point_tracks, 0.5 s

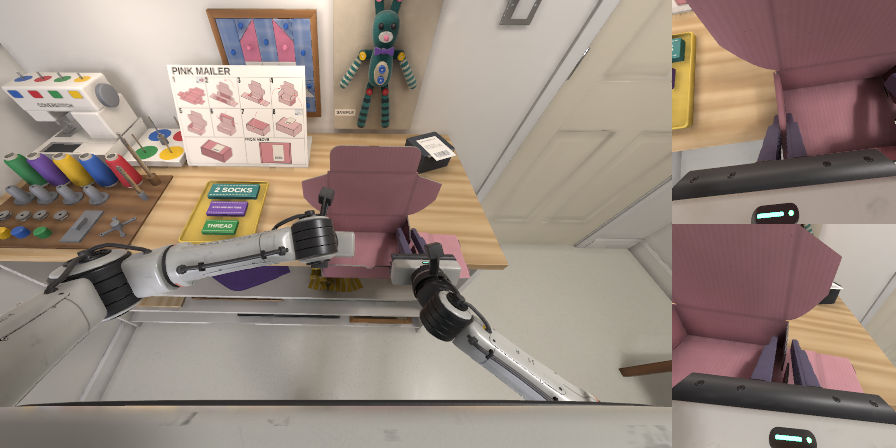R 181 26 623, 2 -47 88, 100 2 -1, 26. L -28 59 613, 1 14 99, 100 2 -2, 9. Base. Head 0 52. Camera 551, 0 -61 -79
0: (419.2, 262.0, 0.517)
1: (396.7, 233.1, 0.623)
2: (414.6, 233.4, 0.622)
10: (320.3, 243.9, 0.494)
11: (329.6, 246.7, 0.613)
12: (318.1, 246.5, 0.613)
base: (0.000, 0.000, 0.000)
head: (0.000, 0.909)

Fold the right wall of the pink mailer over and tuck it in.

0: (475.0, 258.1, 0.453)
1: (438.7, 238.0, 0.568)
2: (448.7, 236.0, 0.569)
10: (320.1, 244.0, 0.494)
11: (327.6, 246.6, 0.613)
12: (319.7, 246.5, 0.613)
